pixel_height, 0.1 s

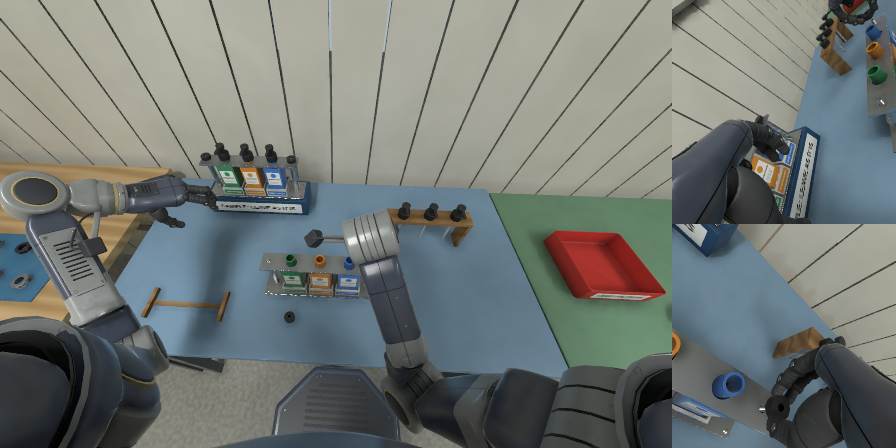R 89 502 280, 17 98 -13, 16 10 98, 18, tips 15 30 124, 24 62 125, 6 64 125, -10 42 56, -22 42 51. L -325 436 360, 13 94 32, -84 27 -47, 71, tips 15 -4 124, 24 -89 126, 6 -90 126, -10 -41 66, -22 -39 60. Base. Camera 662, 0 80 60, 100 0 0

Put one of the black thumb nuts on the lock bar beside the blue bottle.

R373258158500500500485t503529489i498485494m500485493r499500501l500500500 L195213226500500500501t499500500i500500500m500500500l501500499 B500500500
